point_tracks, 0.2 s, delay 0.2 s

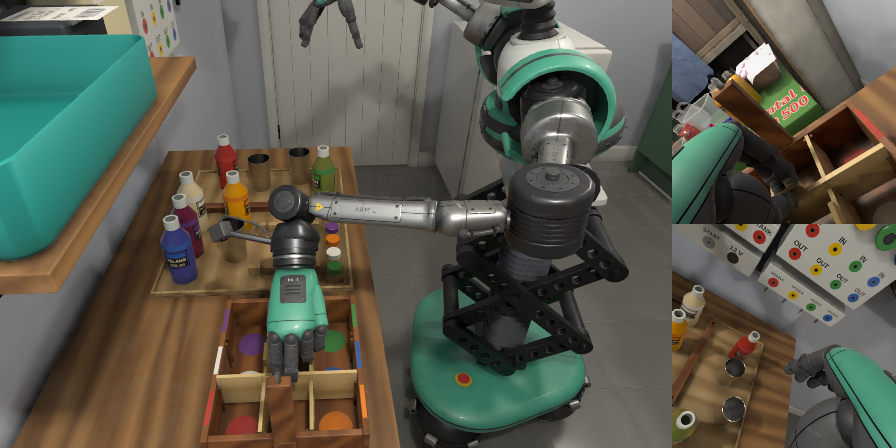R -9 -391 1007, 1 81 58, -99 -9 14, 96, tips 15 -12 123, 21 106 124, 4 106 125, -13 107 122, -28 104 102. L -69 197 649, -1 90 44, -7 -44 89, 0, tips 14 -41 123, 24 -54 125, 6 -54 124, -10 -43 56, -22 -42 51. Base. Camera 641, 0 -81 -58
0: (330.0, -21.4, 0.937)
1: (357.5, 41.9, 0.999)
2: (304.3, 39.9, 1.015)
3: (0.015, -0.012, 0.123)
4: (0.021, 0.106, 0.124)
5: (0.004, 0.106, 0.125)
6: (-0.013, 0.107, 0.122)
7: (-0.028, 0.104, 0.102)
10: (281.5, 293.7, 0.595)
11: (285.5, 360.6, 0.658)
12: (285.1, 370.9, 0.640)
13: (0.014, -0.041, 0.123)
14: (0.024, -0.054, 0.125)
15: (0.006, -0.054, 0.124)
16: (-0.010, -0.043, 0.056)
17: (-0.022, -0.042, 0.051)
base: (0.000, 0.000, 0.000)

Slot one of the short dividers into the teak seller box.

0: (330.0, -21.5, 0.937)
1: (357.5, 41.9, 0.999)
2: (304.4, 39.8, 1.015)
10: (282.7, 301.3, 0.603)
11: (286.4, 366.7, 0.665)
12: (286.1, 377.1, 0.647)
13: (0.019, -0.075, 0.104)
14: (0.018, -0.032, 0.114)
15: (0.005, -0.037, 0.114)
17: (-0.021, -0.042, 0.051)
